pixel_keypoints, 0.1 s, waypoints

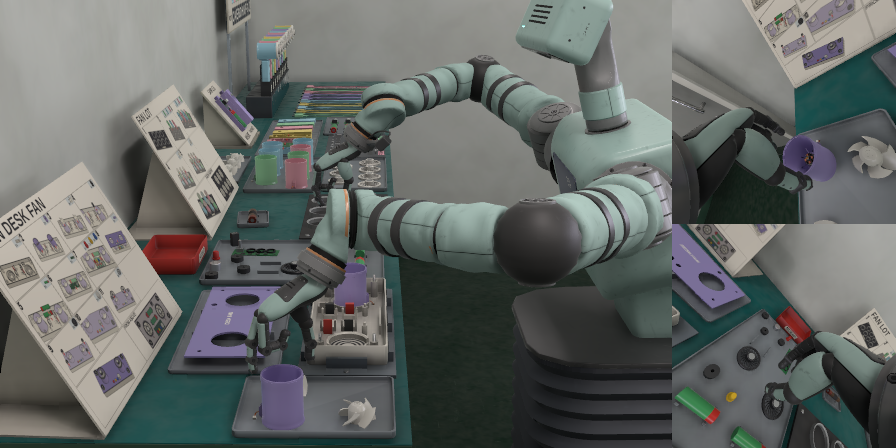R -8 -44 1818, 1 96 29, -100 0 4, 15, tips 13 20 104, 13 59 105, 5 37 62. L -70 174 1241, 2 96 29, 88 -15 44, 45, tips 13 0 104, 13 -79 105, 5 -37 62. Base. Camera 618, -1 -96 -29

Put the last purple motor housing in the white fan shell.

R494371500506464500485464500t500500500i500500500m500500499 L443571502469694503421710501t500500500i500500500m500500500 B500500500
